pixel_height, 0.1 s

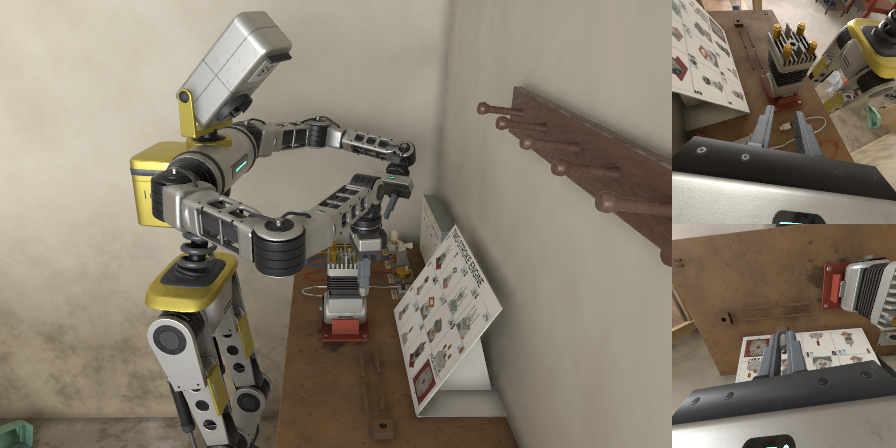R 64 587 1098, 0 100 0, -16 0 99, 10. L 129 580 1481, -38 64 -67, -87 0 49, 28. Base. Camera 830, 0 38 92, 100 -1 0

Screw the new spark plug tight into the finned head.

R359257272500482500490 L380212250 B500500500
